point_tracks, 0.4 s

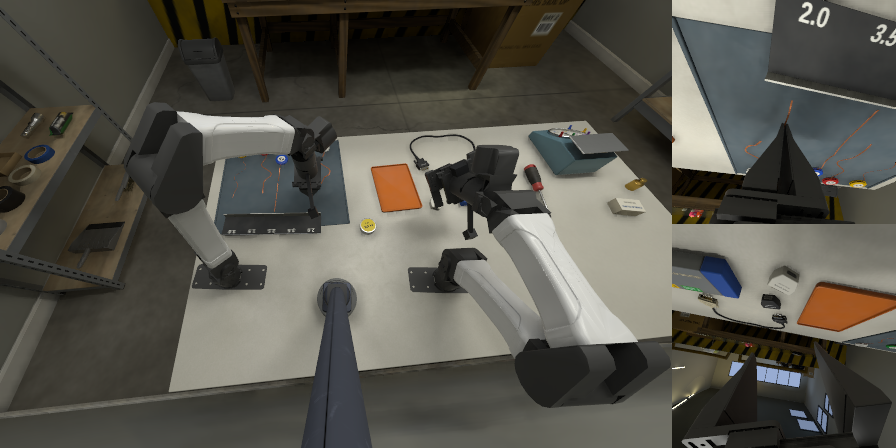R 312 -99 629, -3 -43 90, -90 41 16, 75. L -78 -88 703, 0 21 98, -100 3 -1, 2. Camera 624, 0 -46 -89
0: (470.8, 202.6, 0.520)
1: (462.8, 180.4, 0.621)
2: (429.7, 195.0, 0.636)
10: (305.1, 179.8, 0.586)
11: (306.5, 194.9, 0.703)
12: (313.5, 194.8, 0.703)

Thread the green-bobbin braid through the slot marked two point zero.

0: (470.8, 202.6, 0.520)
1: (462.8, 180.4, 0.621)
2: (429.6, 195.0, 0.636)
10: (304.9, 184.6, 0.580)
11: (306.5, 195.4, 0.700)
12: (313.6, 195.3, 0.700)
